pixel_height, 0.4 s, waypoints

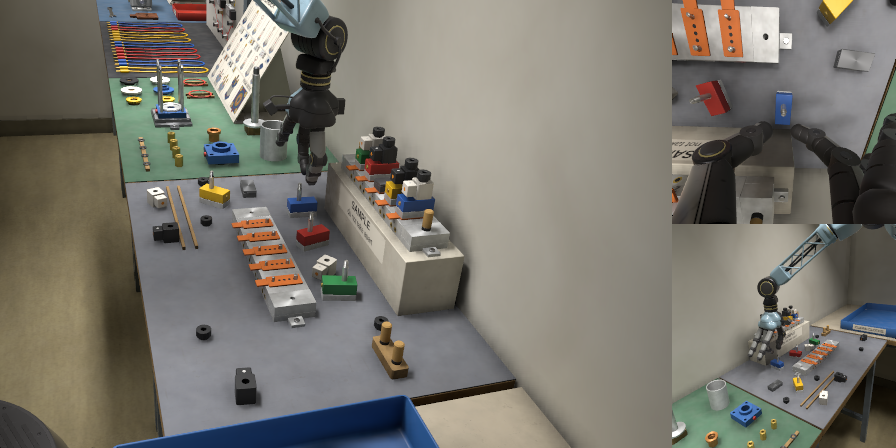R -8 575 1306, -1 100 0, -30 0 95, 24, tips 0 -27 176, 30 125 157, 0 19 178, -30 121 160. Camera 681, 4 47 88, 100 -9 0

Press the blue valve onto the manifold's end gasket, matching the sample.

R305190054501501499497t500505500i500500500m500502500r500504496
